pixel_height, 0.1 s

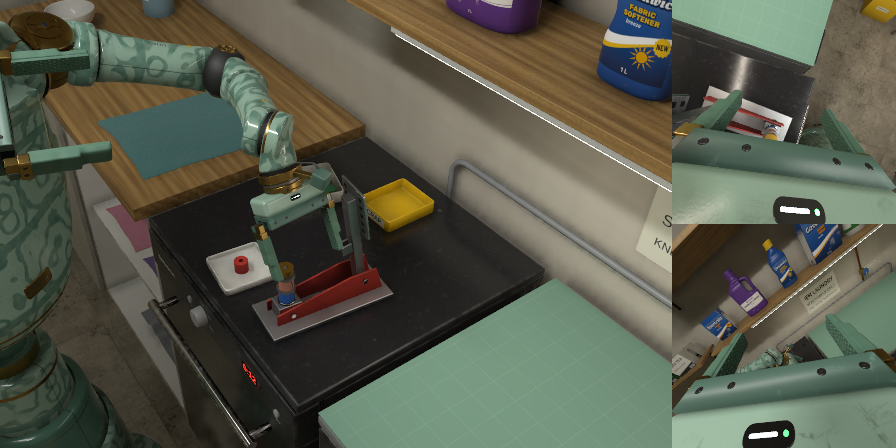R -245 365 634, 92 8 39, 33 37 -87, 110. L -40 773 863, 28 89 -35, -78 0 -63, 110. Base. Camera 973, 1 63 78, 100 -1 0

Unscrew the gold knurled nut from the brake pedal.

R086104608 L297257179521515510500 B500500500
